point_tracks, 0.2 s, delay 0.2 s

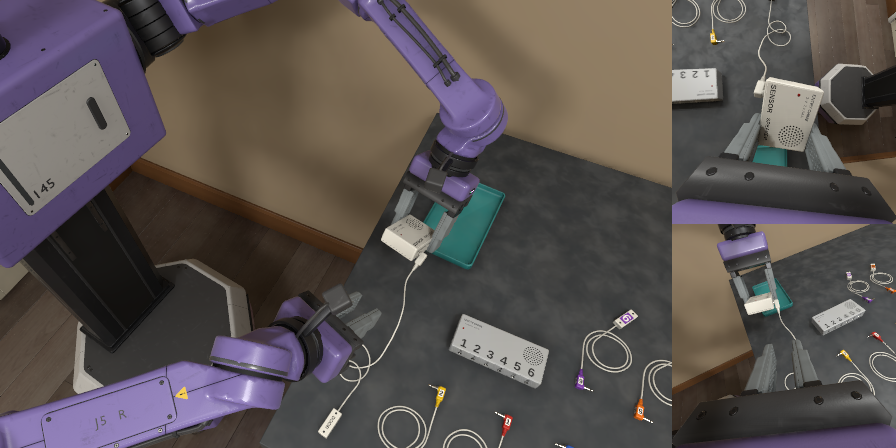R 33 117 664, 58 -15 80, 70 58 -41, 25. L 130 12 802, -29 79 53, -77 -53 37, 60. Camera 762, 1 -58 -82
0: (302.4, 341.1, 0.568)
1: (347.6, 299.7, 0.673)
2: (371.9, 321.6, 0.655)
10: (446.5, 167.0, 0.738)
11: (395.8, 217.6, 0.816)
12: (436.7, 244.1, 0.787)

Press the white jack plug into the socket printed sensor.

0: (263.5, 365.7, 0.509)
1: (319.2, 315.8, 0.614)
2: (345.2, 340.2, 0.596)
10: (474.3, 152.4, 0.769)
11: (437.6, 195.8, 0.872)
12: (475.1, 212.1, 0.852)
